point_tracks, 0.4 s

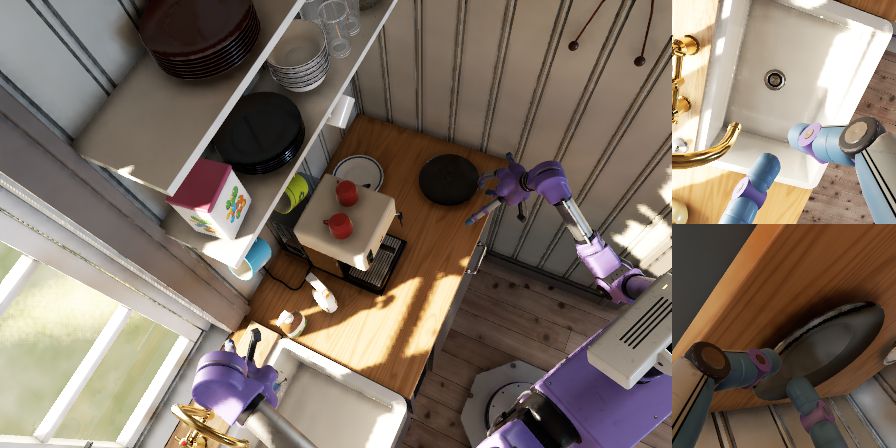R 505 -119 1681, -40 5 92, -73 -61 -29, 14, tips 0 -17 179, 145 0 159, 0 17 179, -146 0 158. L -160 386 1106, 15 42 89, 81 -58 13, 17, tips 0 19 179, 146 0 158, 0 -18 179, -146 0 157. Camera 2530, -15 -42 -89
0: (511.0, 183.5, 1.571)
1: (488.5, 191.0, 1.686)
2: (481.9, 184.5, 1.676)
3: (0.000, -0.017, 0.179)
4: (0.145, 0.000, 0.159)
5: (0.000, 0.017, 0.179)
6: (-0.146, 0.000, 0.158)
10: (245.9, 390.4, 0.999)
11: (269.8, 392.0, 1.109)
12: (255.9, 402.5, 1.104)
13: (0.000, 0.019, 0.179)
14: (0.146, 0.000, 0.158)
15: (0.000, -0.018, 0.179)
16: (-0.146, 0.000, 0.157)

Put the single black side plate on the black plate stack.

0: (506.0, 187.2, 1.605)
1: (483.1, 193.2, 1.718)
2: (476.9, 186.8, 1.707)
4: (0.146, 0.000, 0.158)
10: (245.8, 390.5, 0.999)
11: (269.8, 392.0, 1.109)
12: (255.9, 402.5, 1.104)
13: (0.000, 0.018, 0.179)
16: (-0.147, 0.000, 0.157)
